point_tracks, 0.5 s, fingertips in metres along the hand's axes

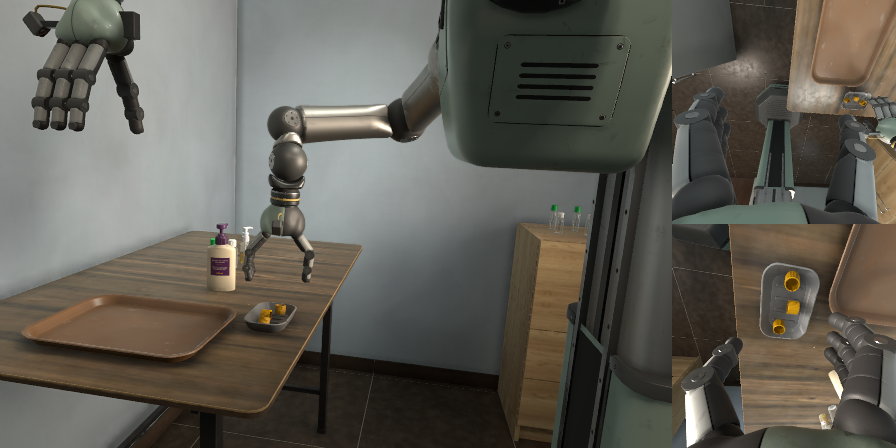R -122 103 985, -11 97 20, -99 -10 -7, 99, tips 0 -59 145, 23 57 146, 0 57 146, -23 57 146. L -303 -135 605, -5 98 17, 18 -16 97, 126, tips 0 76 145, 23 -74 147, 0 -74 147, -23 -74 147. Camera 384, 5 -98 -17
0: (282.3, 216.1, 0.961)
1: (305.4, 274.2, 0.989)
2: (248.8, 269.1, 0.981)
3 thumb: (0.000, -0.059, 0.145)
4 index: (0.023, 0.057, 0.146)
5 middle: (0.000, 0.057, 0.146)
6 ring: (-0.023, 0.057, 0.146)
10: (97.4, 21.1, 0.585)
11: (134.5, 122.0, 0.676)
12: (58.3, 115.4, 0.535)
13 thumb: (0.000, 0.076, 0.145)
14 index: (0.023, -0.074, 0.147)
15 middle: (0.000, -0.074, 0.147)
16 ring: (-0.023, -0.074, 0.147)

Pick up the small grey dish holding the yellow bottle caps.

0: (271.2, 227.9, 0.949)
1: (298.4, 286.7, 0.966)
2: (243.3, 281.0, 0.986)
4 index: (0.023, 0.058, 0.146)
5 middle: (0.000, 0.058, 0.146)
6 ring: (-0.023, 0.058, 0.146)
10: (97.6, 21.2, 0.585)
11: (134.6, 122.1, 0.676)
12: (58.6, 115.6, 0.535)
